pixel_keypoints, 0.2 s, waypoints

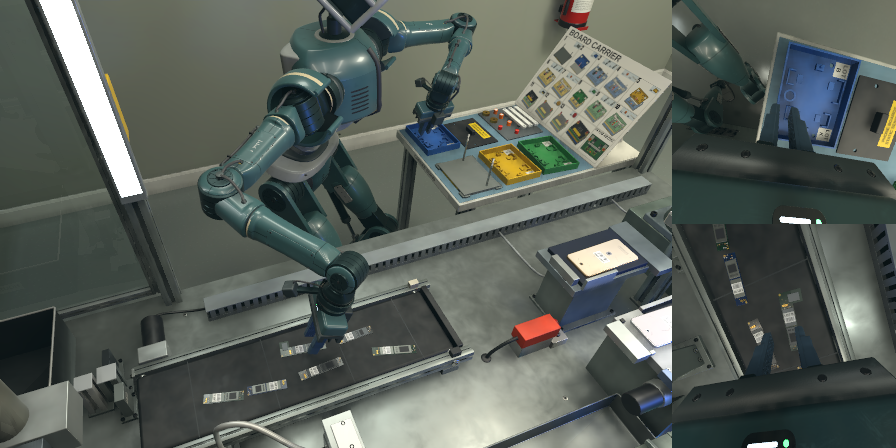R -48 236 979, -33 72 61, -21 -68 70, 31. L 284 -301 1543, -11 46 88, 94 -25 25, 14. Base. Camera 894, -1 -72 -69

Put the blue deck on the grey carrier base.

R494617502 L595321507 B500500500
